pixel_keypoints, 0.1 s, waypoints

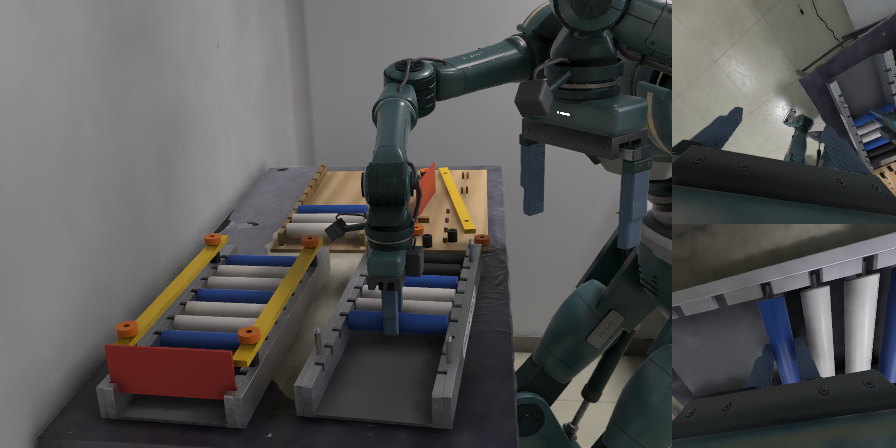R 84 140 1184, 6 94 35, 23 -35 91, 28. L 235 -7 787, 7 94 35, -52 -26 81, 110. Base. Camera 590, -6 -94 -35

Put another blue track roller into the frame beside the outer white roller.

R553531501553658497560631505 L744306501 B500500501
